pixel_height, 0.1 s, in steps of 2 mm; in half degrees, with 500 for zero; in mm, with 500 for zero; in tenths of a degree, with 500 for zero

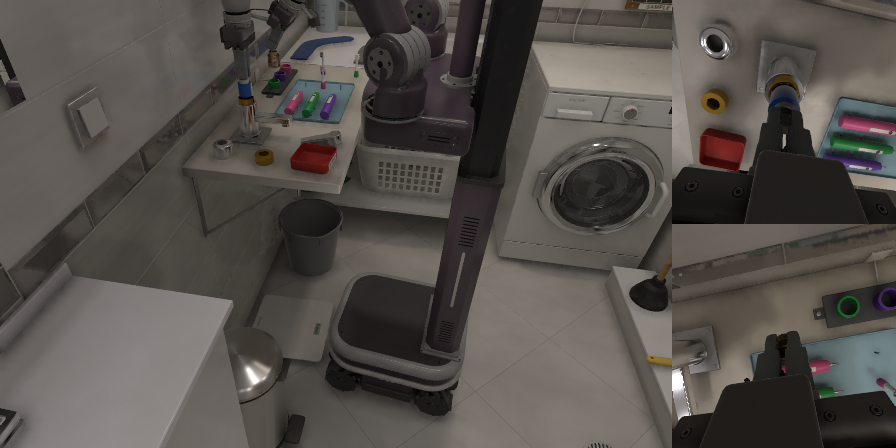R -188 436 1429, -47 88 10, 21 0 98, 9. L -241 446 1219, -1 100 0, 19 0 98, 9. Base. Camera 1491, 0 62 79, 100 -1 0

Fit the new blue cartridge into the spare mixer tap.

R271043528500500500491 L243074519500500500491 B500500500
